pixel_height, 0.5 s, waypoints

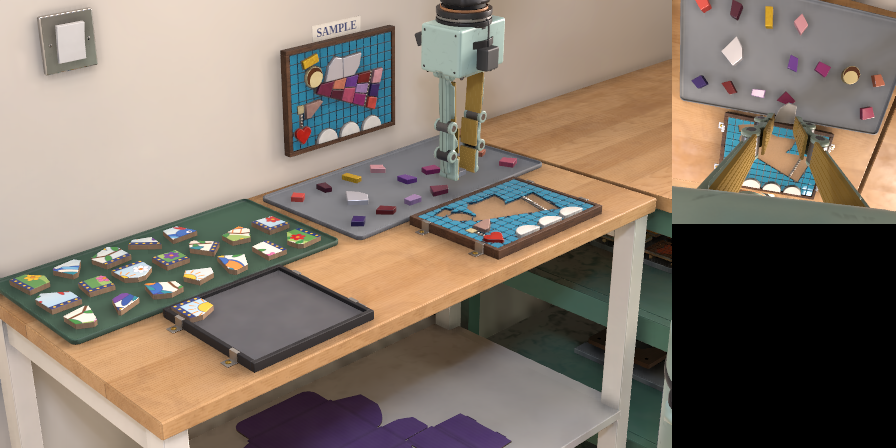R 193 650 1772, -1 100 2, 70 -1 71, 39. Camera 723, -1 39 92, 100 2 0

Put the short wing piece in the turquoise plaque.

R483183059498508499496
